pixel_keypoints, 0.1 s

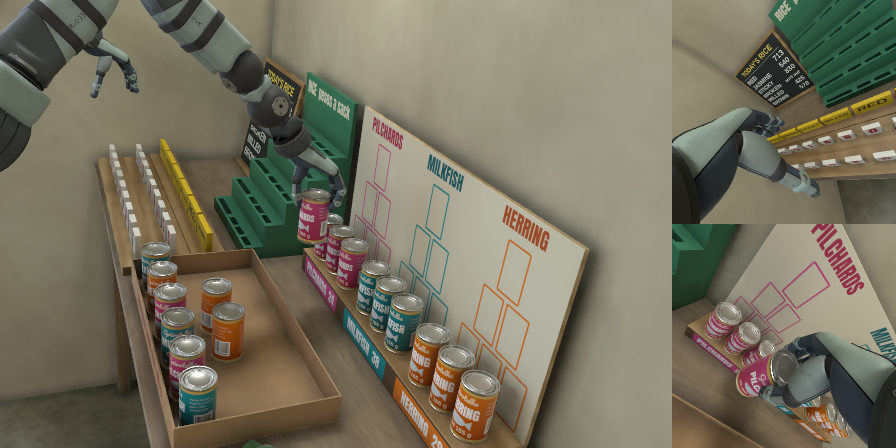R -38 -39 1126, -11 90 41, 94 -4 33, 46, tips 13 11 104, 19 69 106, 3 69 106, -10 63 102. L -475 -286 1351, -11 90 42, -61 27 -75, 81, tips 13 10 103, 18 -89 104, 3 -89 105, -11 -90 102. Base. Camera 669, 11 -90 -42

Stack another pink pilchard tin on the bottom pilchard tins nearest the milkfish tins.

R503363529483457533510457525t502523495i498486498m501491498r500500500 L278215500 B500500500
